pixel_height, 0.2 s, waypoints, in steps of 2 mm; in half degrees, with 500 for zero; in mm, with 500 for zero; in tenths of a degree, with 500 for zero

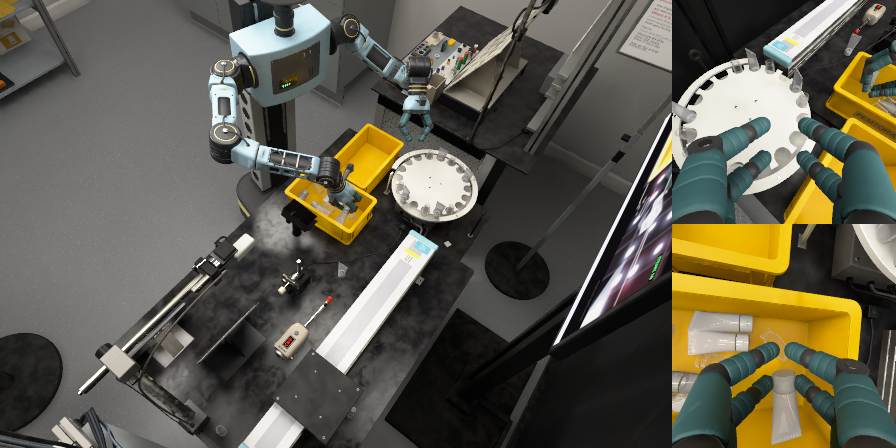R 110 1228 845, 35 93 13, 83 -24 -50, 4, tips 19 -11 129, 19 8 128, -19 16 131, -19 -17 130. L 320 1090 1026, 2 70 -71, -100 0 -3, 24, tips 19 20 131, 19 -20 131, -19 -20 131, -19 21 131. Base. Camera 2110, 5 85 53, 100 -5 0

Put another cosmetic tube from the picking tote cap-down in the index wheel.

R348200452500500500499t500500500i500499499m500492497r500507498 L414137510500500500499i500500500m500499500r500500500 B500500500
